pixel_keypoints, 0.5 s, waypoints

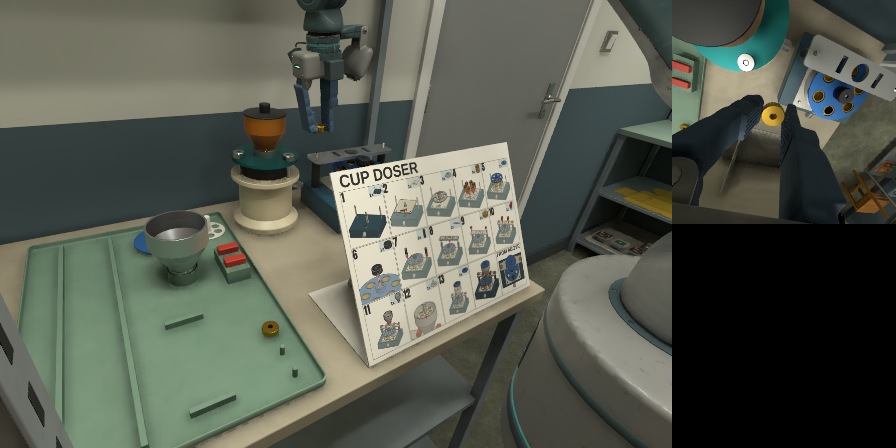R -23 -209 807, 1 83 56, 80 -34 49, 27. Base. Camera 483, 8 -86 -50

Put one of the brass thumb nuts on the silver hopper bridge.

R484273633483353631491351609 B500500500
